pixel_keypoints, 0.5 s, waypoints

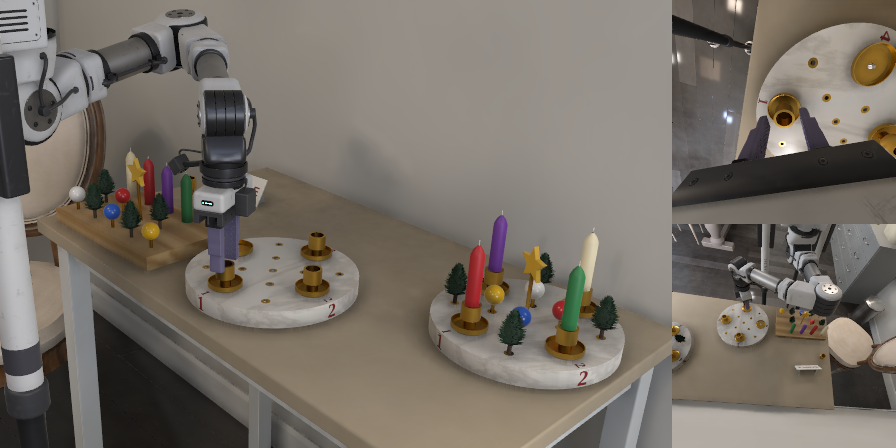R -170 51 1193, -4 93 36, 29 -34 90, 42. Base. Camera 575, 5 -93 -37

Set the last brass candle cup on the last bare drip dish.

R382368538384489537382468536 B500500500
